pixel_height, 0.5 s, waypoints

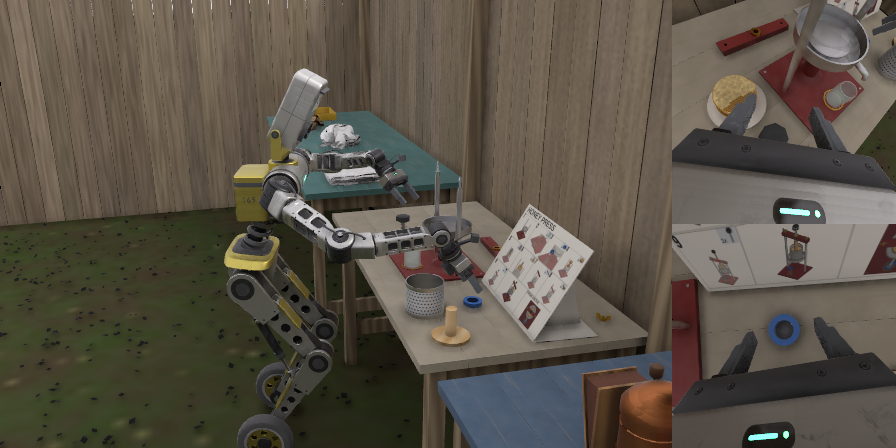R 391 865 1865, 52 84 17, 31 0 -95, 80. L 256 756 2395, 58 66 -48, -63 0 -77, 74. Base. Camera 946, -1 33 94, 100 3 0

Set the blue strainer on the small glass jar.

R471286064493503521500 L408198190499501499500 B500500501
